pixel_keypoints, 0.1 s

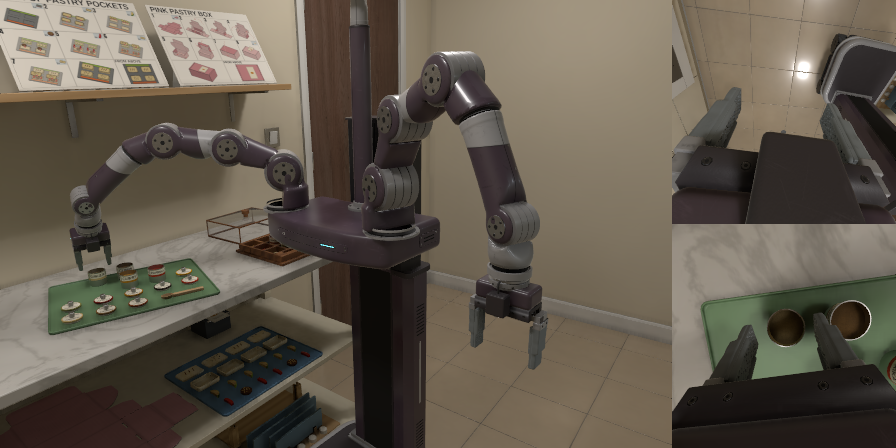R -712 112 1419, -18 78 60, 84 -19 51, 65. L 290 214 827, 4 96 28, -71 -17 69, 94. Base. Camera 542, -4 -96 -27

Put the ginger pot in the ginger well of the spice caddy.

R256519506246570505276560505 L670587500 B500500500
